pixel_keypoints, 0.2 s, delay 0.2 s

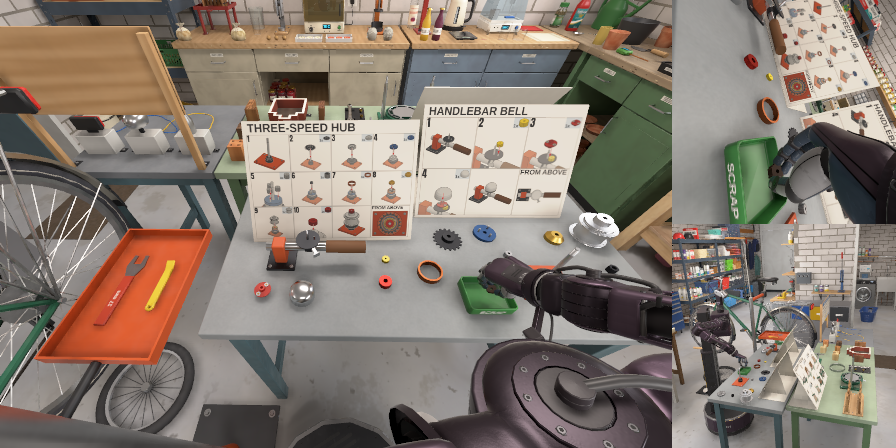R 330 133 554, 27 46 85, -56 -64 53, 10, tips 13 27 104, 20 51 106, 6 48 105, -9 35 47, -18 36 43. Base. Head -27 47. Camera 552, 0 -68 -73

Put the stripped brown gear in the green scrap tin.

R669565503658597507649587498t501513495i499492497m499494497r500501500l500500500
